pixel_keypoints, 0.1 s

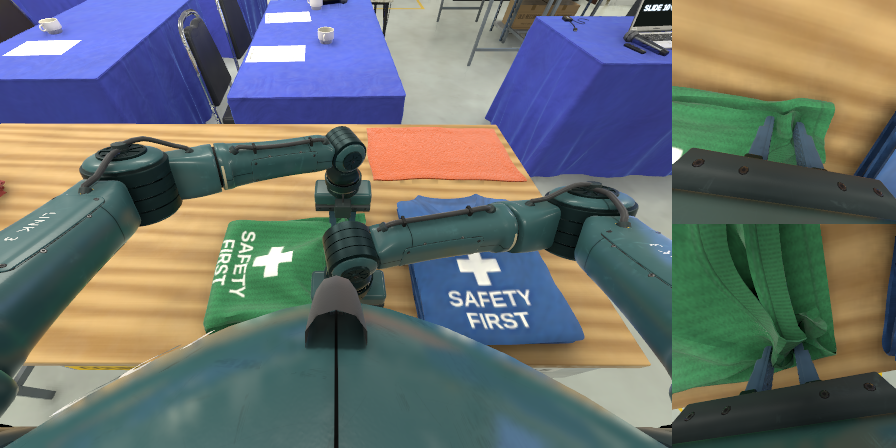R 20 163 499, 1 62 78, 100 -1 -1, 27. L 14 2 626, 0 62 79, 100 1 -1, 28. Base. Head 0 52. Camera 1314, 0 -62 -79

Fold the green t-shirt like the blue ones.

R510589508498631506519631506 L505446507512502506495502505 B500500500 E500500
